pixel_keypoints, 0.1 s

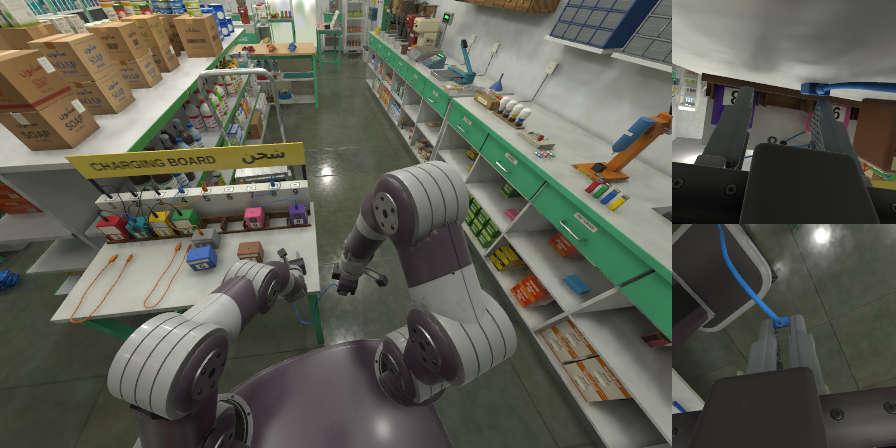R 23 203 698, -14 65 75, 17 -73 66, 11. L -182 133 889, -25 -29 92, -96 21 -19, 50. Base. Camera 780, 0 -67 -74

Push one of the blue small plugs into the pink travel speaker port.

R513567500506600505507591495 L457570499446551500463545499 B500500500
